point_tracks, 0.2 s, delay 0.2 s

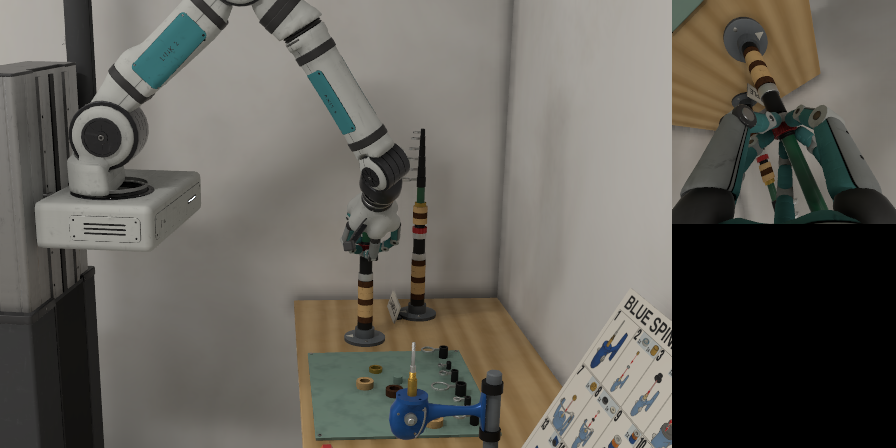R 62 41 1792, -10 57 82, -10 -82 56, 25, tips 0 -19 145, 18 -8 145, 15 14 145, -11 19 147, -19 -6 146. Camera 681, 1 -97 -25
0: (373.9, 208.4, 1.694)
1: (367.3, 252.9, 1.779)
2: (364.5, 234.1, 1.804)
3: (0.000, -0.019, 0.145)
4: (0.018, -0.008, 0.145)
5: (0.015, 0.014, 0.145)
6: (-0.011, 0.019, 0.147)
7: (-0.019, -0.006, 0.146)

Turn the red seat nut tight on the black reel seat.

0: (348.4, 207.5, 1.702)
1: (361.3, 249.8, 1.786)
2: (365.9, 237.6, 1.801)
3: (0.000, -0.010, 0.141)
4: (0.008, 0.001, 0.139)
5: (0.001, 0.008, 0.139)
6: (-0.006, 0.000, 0.137)
7: (-0.004, -0.004, 0.138)
